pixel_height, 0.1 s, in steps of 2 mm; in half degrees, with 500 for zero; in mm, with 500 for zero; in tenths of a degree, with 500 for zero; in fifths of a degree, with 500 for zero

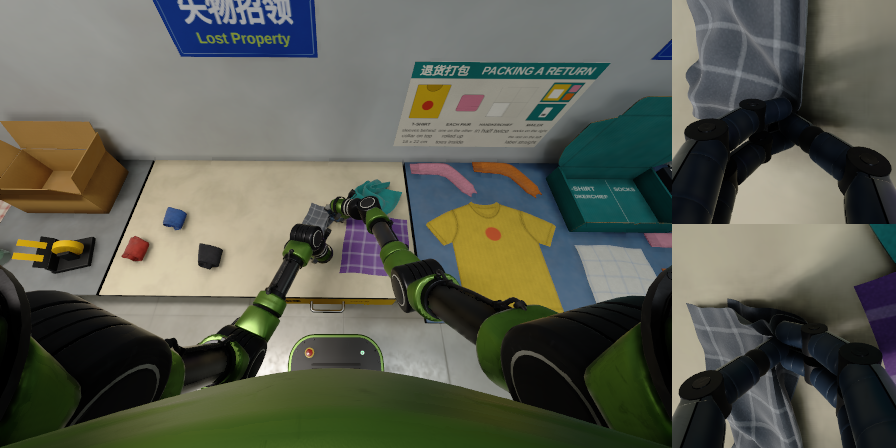R -12 930 530, -29 92 26, 85 37 -38, 0, tips 0 -5 145, 12 3 146, -12 4 146. L -86 931 363, -27 92 28, 85 37 -38, 0, tips 0 5 144, 12 -3 146, -12 3 144. Base. Head 0 62. Camera 1754, 0 88 47, 100 0 0

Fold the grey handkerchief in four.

R332214412500500500501t500529480i500477486m500476486 L312254411500500500500t500474483i500524487m500516490 B500500500 E501500
